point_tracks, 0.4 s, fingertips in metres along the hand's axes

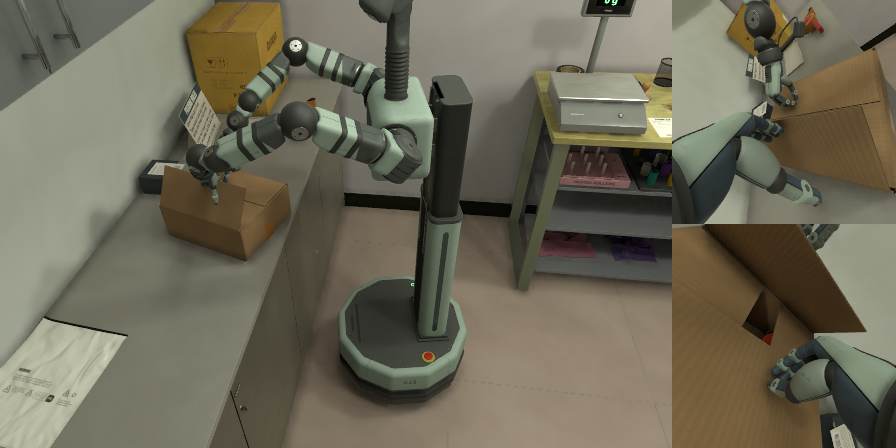R -373 -143 1684, 2 78 63, -73 44 -52, 4, tips 12 30 104, 18 47 105, 3 47 105, -10 48 102. L -354 -93 1474, 5 76 65, 33 60 -73, 81, tips 13 10 103, 14 -86 105, 3 -89 105, -11 -90 102. Base. Camera 1895, -4 -76 -64
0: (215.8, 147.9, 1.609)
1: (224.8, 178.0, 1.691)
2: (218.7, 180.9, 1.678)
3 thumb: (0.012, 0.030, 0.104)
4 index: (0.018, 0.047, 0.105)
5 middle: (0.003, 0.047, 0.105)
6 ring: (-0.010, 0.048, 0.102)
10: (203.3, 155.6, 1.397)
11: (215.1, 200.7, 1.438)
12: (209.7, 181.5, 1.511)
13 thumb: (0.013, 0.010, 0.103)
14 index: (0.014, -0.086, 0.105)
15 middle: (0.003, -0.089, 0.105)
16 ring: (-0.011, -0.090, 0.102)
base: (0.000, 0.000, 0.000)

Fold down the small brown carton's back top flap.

0: (216.2, 149.6, 1.615)
1: (224.7, 179.9, 1.696)
2: (219.5, 182.3, 1.685)
3 thumb: (0.011, 0.036, 0.103)
4 index: (0.018, 0.048, 0.105)
10: (223.6, 163.4, 1.460)
11: (230.5, 207.1, 1.500)
12: (232.4, 186.9, 1.576)
14 index: (0.020, -0.091, 0.103)
